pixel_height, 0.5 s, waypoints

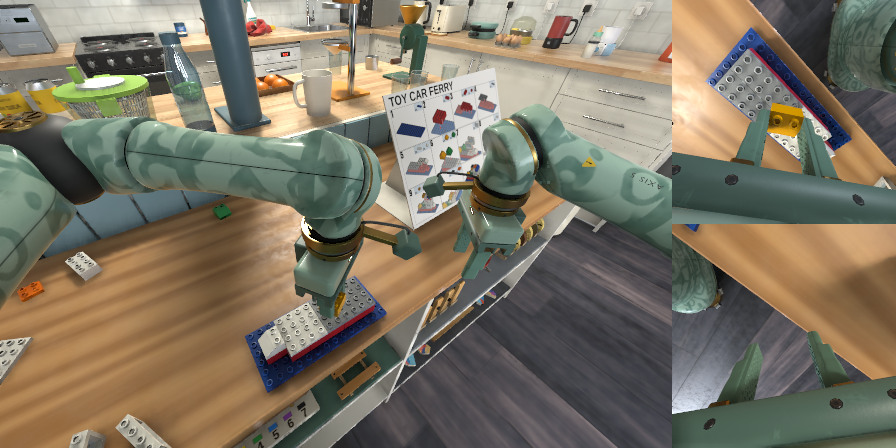R 224 353 301, 0 100 0, 10 0 100, 48. L -5 345 218, -1 100 0, -39 0 -92, 30. Base. Head 10 42. Camera 434, 0 67 74, 100 0 0

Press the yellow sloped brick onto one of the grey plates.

R464258081 L344280080500430499470 B500500500 E501499
